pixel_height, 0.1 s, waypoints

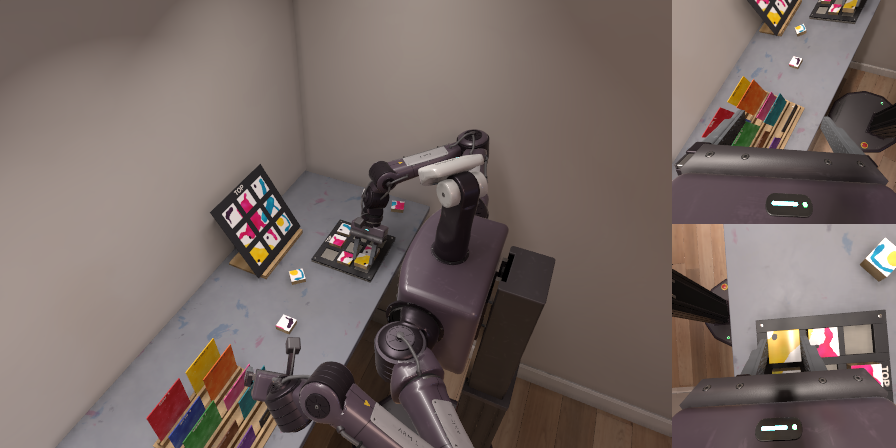R 59 1129 1047, -19 91 -38, -89 0 45, 45. L -140 893 498, -23 73 64, 95 32 -2, 110. Base. Camera 1180, -2 68 73, 100 3 0

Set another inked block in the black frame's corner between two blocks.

R362257050500501500490 L278377287500500500500 B500500500
